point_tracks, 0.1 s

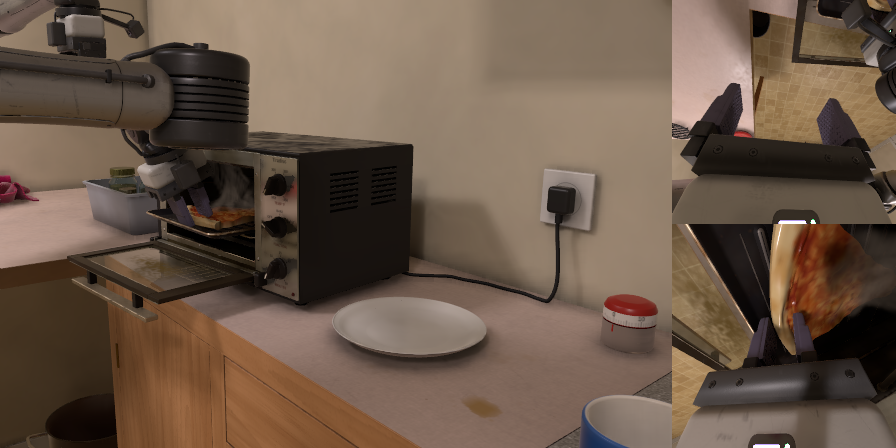R -230 -18 997, 29 86 43, 73 -49 48, 24. L -423 -237 1028, -1 98 21, 61 17 -77, 94. Camera 314, 1 -98 -21
0: (162.7, 144.9, 0.945)
1: (181.7, 218.7, 0.986)
2: (204.5, 205.7, 1.007)
10: (77.3, 6.3, 1.002)
11: (93.3, 81.4, 0.984)
12: (73.2, 81.8, 1.072)

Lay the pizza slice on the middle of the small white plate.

0: (164.3, 146.1, 0.948)
1: (184.1, 219.2, 0.989)
2: (205.2, 207.1, 1.009)
10: (77.3, 6.2, 1.002)
11: (93.3, 81.4, 0.984)
12: (73.2, 81.7, 1.072)
